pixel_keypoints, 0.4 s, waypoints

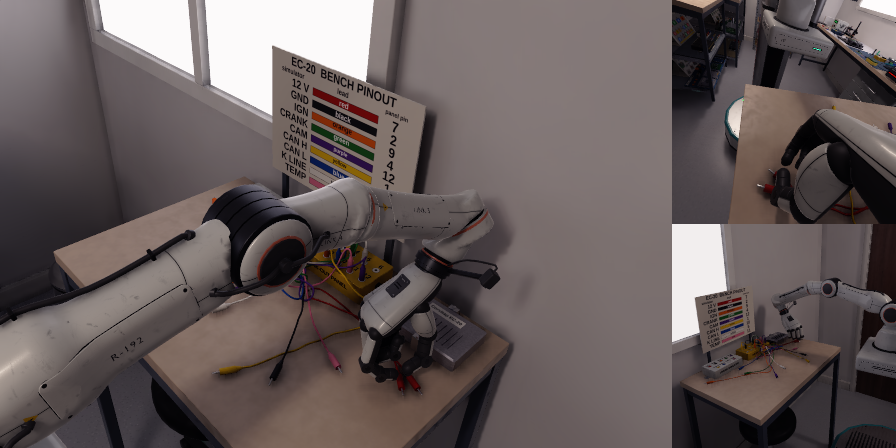R 110 262 955, 10 92 37, -95 20 -23, 0, tips 25 52 153, 26 81 155, 9 61 104, -14 57 93, -30 56 84. Base. Camera 778, 6 -82 -57

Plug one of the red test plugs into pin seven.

R564661497572748497557751500t500497501i500503501m500500501r500500501l500500501 B500500500
